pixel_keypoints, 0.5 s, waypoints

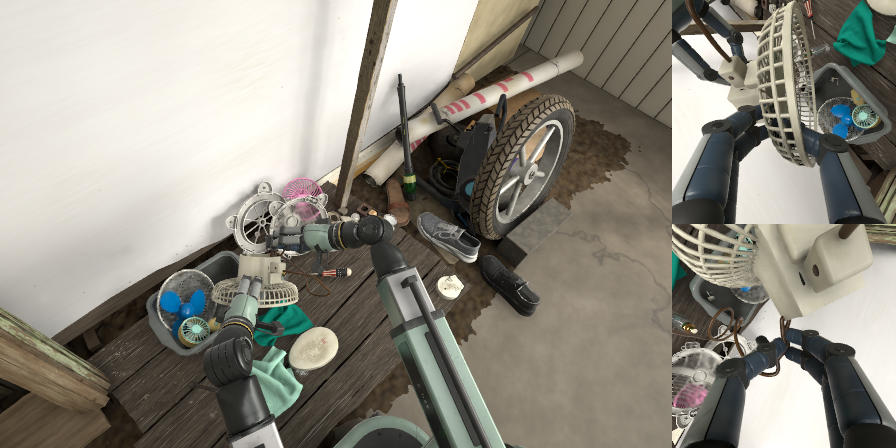R -133 47 985, -88 13 46, -47 -40 -79, 0, tips 0 -5 145, 12 9 147, -12 8 146. L -187 144 891, -8 -30 95, -34 90 25, 0, tips 0 -4 139, 12 -21 148, -12 -14 145. Camera 1340, 8 -56 -82

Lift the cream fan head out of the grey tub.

R489516503447526504442521504t500520489i500484493m500486493 L401647492408611494411599494t500480483i500535483m500523488
